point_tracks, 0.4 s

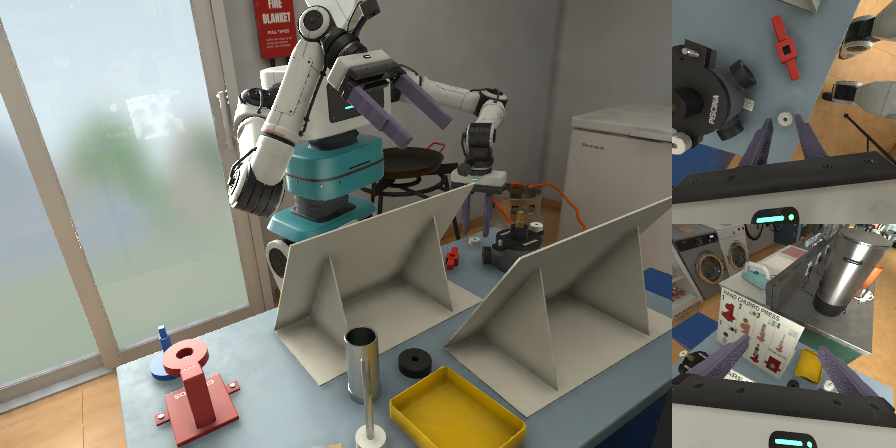R 142 -154 709, 67 71 -21, -61 37 -70, 128. L 379 17 1186, 9 91 40, -84 -15 53, 42. Base. Camera 574, -8 -91 -41
0: (372.0, 80.0, 0.735)
1: (443.1, 118.5, 0.761)
2: (399.7, 138.5, 0.658)
10: (476.9, 187.4, 1.138)
11: (463.6, 227.4, 1.203)
12: (486.5, 231.1, 1.170)
base: (0.000, 0.000, 0.000)

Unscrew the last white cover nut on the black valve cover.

0: (372.0, 80.1, 0.735)
1: (443.0, 118.6, 0.761)
2: (399.7, 138.6, 0.658)
10: (489.2, 171.0, 1.102)
11: (475.7, 212.0, 1.172)
12: (497.1, 217.7, 1.129)
